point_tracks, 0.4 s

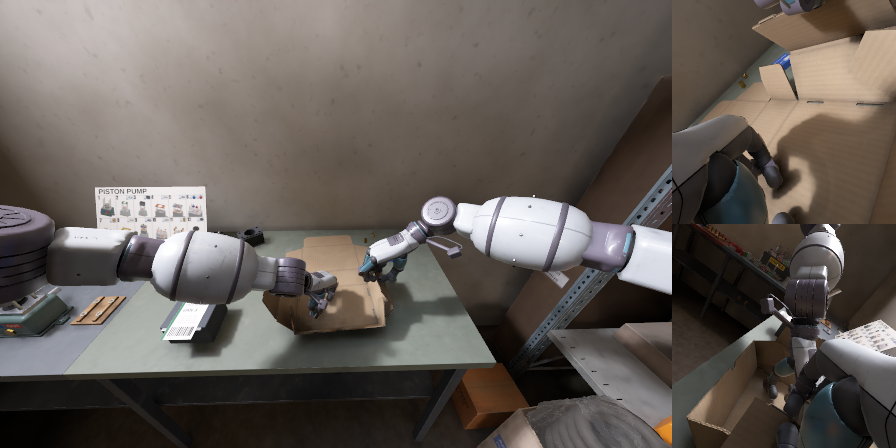R 116 165 655, -19 83 52, -98 -10 -19, 0, tips 26 44 128, 28 73 130, 9 54 88. L -39 265 737, 0 84 54, -50 47 -73, 16, tips 23 -32 131, 26 -82 132, 9 -54 91. Base. Head 0 33. Camera 622, 0 -84 -54
0: (388.1, 248.0, 0.592)
1: (378.5, 280.4, 0.657)
2: (371.9, 280.0, 0.653)
3: (0.026, 0.044, 0.128)
4: (0.028, 0.073, 0.130)
5: (0.009, 0.054, 0.088)
10: (322.0, 278.4, 0.672)
11: (320.1, 308.6, 0.724)
12: (326.0, 300.6, 0.750)
13: (0.023, -0.032, 0.131)
14: (0.026, -0.082, 0.132)
15: (0.009, -0.054, 0.091)
base: (0.000, 0.000, 0.000)
head: (-0.001, 0.575)

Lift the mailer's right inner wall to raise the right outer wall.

0: (404.9, 230.1, 0.610)
1: (400.3, 263.7, 0.677)
2: (386.5, 263.4, 0.670)
3: (0.024, 0.029, 0.134)
4: (0.025, 0.087, 0.136)
5: (0.009, 0.055, 0.093)
10: (322.3, 280.1, 0.676)
11: (320.0, 310.4, 0.727)
12: (326.2, 301.8, 0.755)
13: (0.024, -0.031, 0.133)
14: (0.026, -0.085, 0.135)
15: (0.009, -0.054, 0.090)
